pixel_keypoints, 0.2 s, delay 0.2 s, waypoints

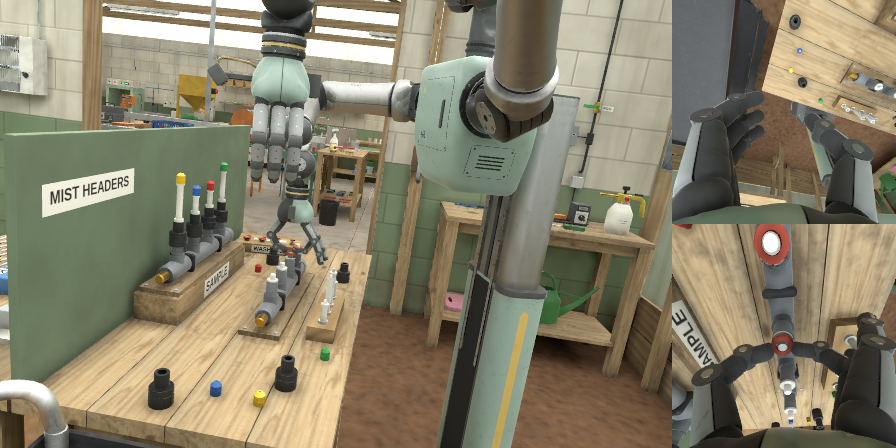R -116 77 1265, -12 98 17, 98 13 -11, 17, tips 0 -20 129, 23 85 142, 0 15 130, -23 81 143. L -88 -80 688, -11 97 22, -14 -24 96, 47, tips 0 33 144, 23 -31 147, 0 -31 147, -23 -31 147. Base. Camera 483, 12 -97 -22

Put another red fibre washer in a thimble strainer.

R459479501450546501459547502t500503499i500500500m500496497r500500500 L445283499437410502438419496t500500500i500499500m500499500r500499500 B500500500
